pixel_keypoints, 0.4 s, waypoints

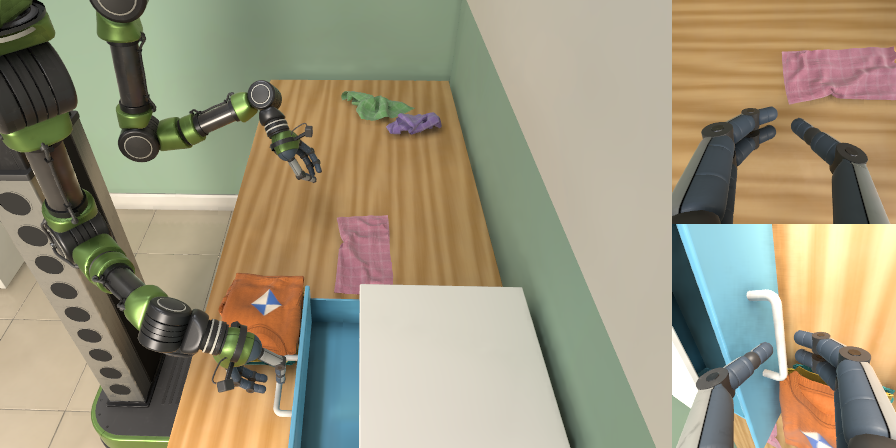R -127 298 983, 45 67 59, -89 32 32, 23, tips 0 -21 146, 12 19 146, -12 19 146. L -62 -136 1384, 57 61 54, -13 72 -68, 15, tips 0 17 145, 12 -16 146, -12 -16 146. Base. Camera 1765, -1 -74 -67

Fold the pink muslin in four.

R407635467454682473428698469t500492500i500509500m500508500 L448377500t500500500i500499500m500500500
